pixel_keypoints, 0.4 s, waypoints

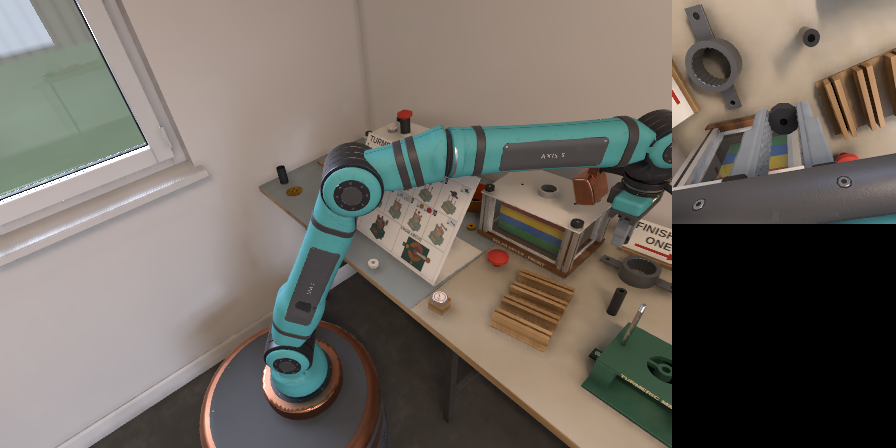R 605 27 778, 15 78 60, -80 46 -39, 23. Base. Camera 754, -15 -78 -60

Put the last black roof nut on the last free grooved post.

R800379584782444580781457575 B500500500
